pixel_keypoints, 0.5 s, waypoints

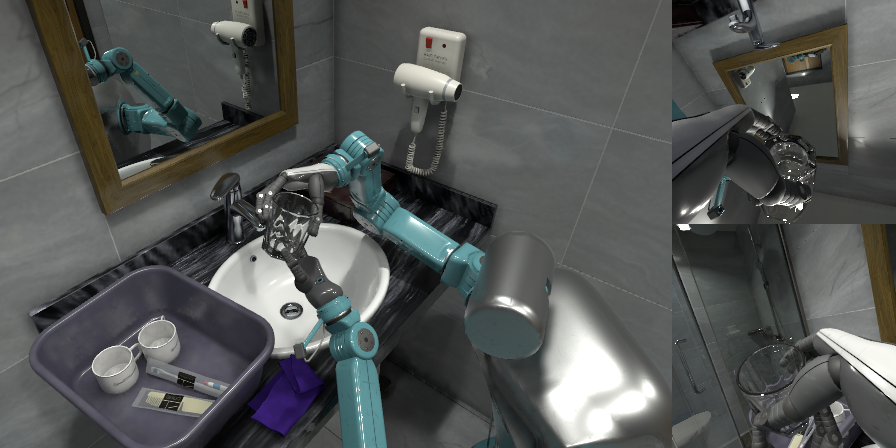R -78 -4 805, -17 86 -48, -95 -27 -15, 69, tips 15 4 126, 21 88 126, 4 89 125. L -91 32 821, -42 -70 -57, 26 51 -82, 64, tips 16 -9 125, 21 -86 126, 4 -88 125. Camera 1651, 0 -80 -60

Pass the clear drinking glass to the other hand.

R467411500474503499432486501t501531498i499476497m500488498 L478589499451548494442504503t500506500i500494500m500494500
